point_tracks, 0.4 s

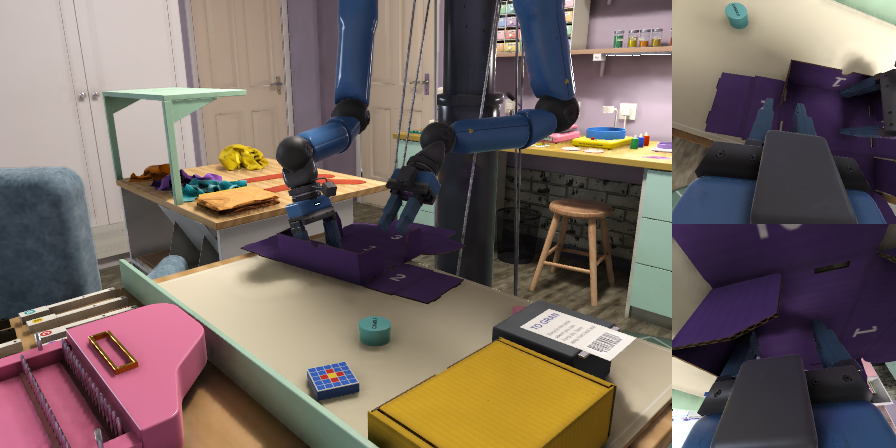R -28 65 1160, 27 96 7, 65 -24 72, 79. L 114 1 1075, -46 82 -35, -76 -16 63, 31. Base. Camera 423, -3 -96 -29
0: (306.6, 199.4, 1.151)
1: (306.0, 259.6, 1.125)
2: (336.7, 246.8, 1.196)
10: (417.0, 176.5, 1.117)
11: (382.0, 221.7, 1.091)
12: (402.9, 225.8, 1.060)
base: (0.000, 0.000, 0.000)

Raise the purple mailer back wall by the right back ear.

0: (306.8, 202.2, 1.153)
1: (306.0, 262.5, 1.127)
2: (336.9, 249.5, 1.198)
10: (438.2, 181.6, 1.186)
11: (399.2, 216.0, 1.149)
12: (425.1, 220.9, 1.108)
